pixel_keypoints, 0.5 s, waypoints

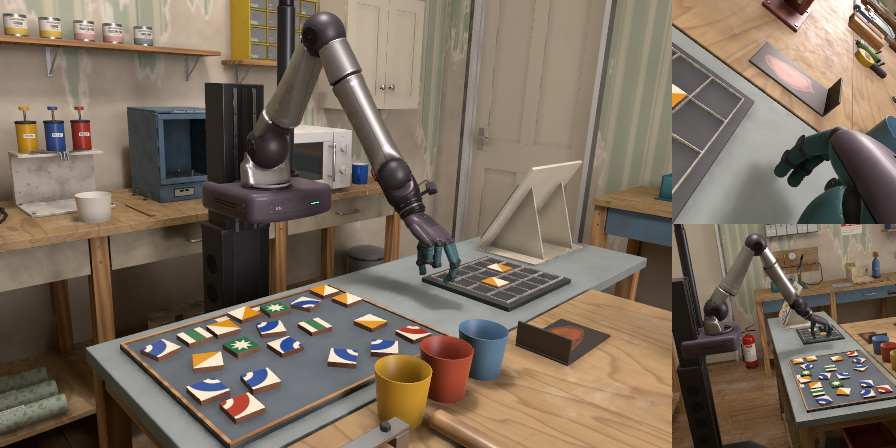R 220 108 1190, 2 97 23, 66 16 -73, 56, tips 15 11 124, 24 82 125, 7 82 126, -10 40 66, -22 39 59. Base. Camera 1311, 3 -97 -24

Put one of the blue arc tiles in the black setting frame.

R525517363509597373538616361t500500500i500500500m500500500l500500499
